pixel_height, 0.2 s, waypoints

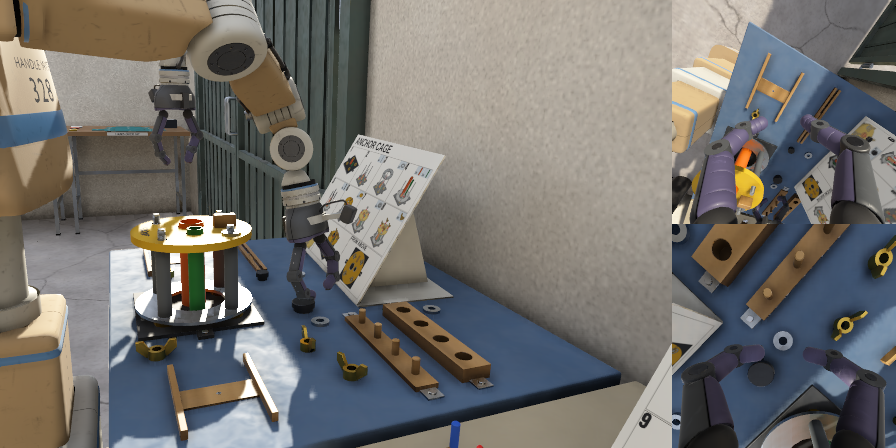R -14 318 807, 22 97 -12, -46 0 -89, 40, tips 0 -29 130, 0 28 130. L -329 146 1130, 0 100 0, 61 0 79, 38, tips 0 28 146, 0 -27 146. Base. Camera 367, 1 24 97, 100 -3 0

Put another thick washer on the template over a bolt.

R322299040500500499501t500500500i500500501 L176156221499501499501t500500500i500499500 B500500500
